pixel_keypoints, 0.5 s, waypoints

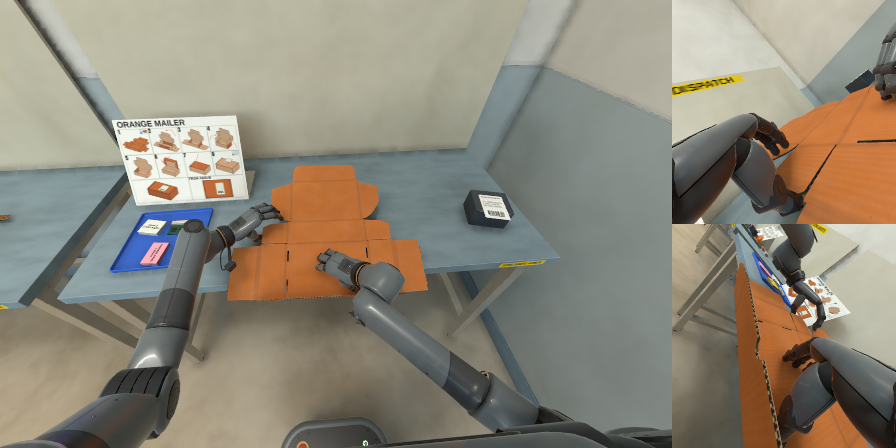R 1 153 720, -4 39 92, -80 -56 20, 96, tips 17 -14 121, 29 106 123, 6 109 124, -18 107 121. L -204 8 798, 48 12 87, -51 84 17, 61, tips 15 -5 123, 27 -83 125, 6 -83 124, -16 -83 121. Base. Camera 1495, 0 -68 -73

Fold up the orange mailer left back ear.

R502565516515595514486563512t502505501i500499500m500497502r500500500 L412482467430511471445487478t502499501i500509500m500509500r500509500 B500500499
